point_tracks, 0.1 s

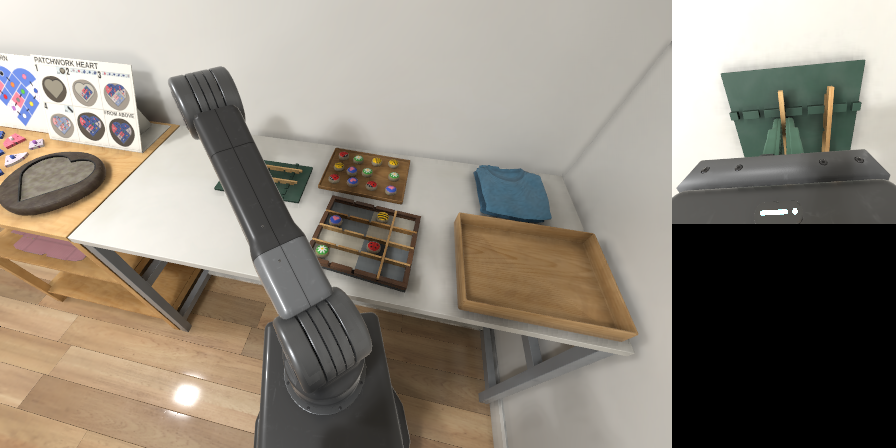R -324 -176 1008, 0 64 77, 21 -75 63, 5. Base. Camera 1513, 0 -64 -77
0: (232.2, 143.0, 0.916)
1: (240.1, 174.8, 1.000)
2: (243.1, 170.1, 1.016)
base: (0.000, 0.000, 0.000)

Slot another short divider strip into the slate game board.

0: (231.9, 141.9, 0.913)
1: (240.2, 173.3, 0.999)
2: (242.6, 169.6, 1.012)
